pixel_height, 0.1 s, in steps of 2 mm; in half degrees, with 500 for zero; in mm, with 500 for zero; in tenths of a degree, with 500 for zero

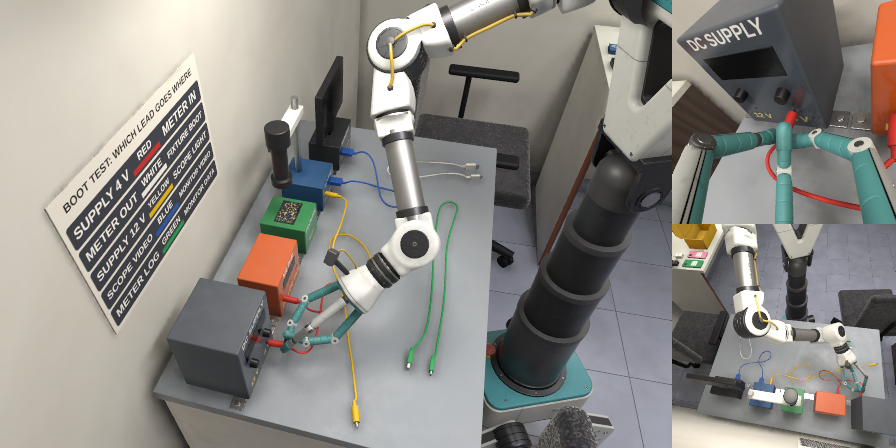R -84 795 473, -76 55 -35, 21 71 67, 10, tips 0 -9 199, 1 5 195, 18 -10 179. Base. Camera 1635, 0 71 70, 100 0 0

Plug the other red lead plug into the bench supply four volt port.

R285344420500500500497t500506498i494491496m500500500 B500500500
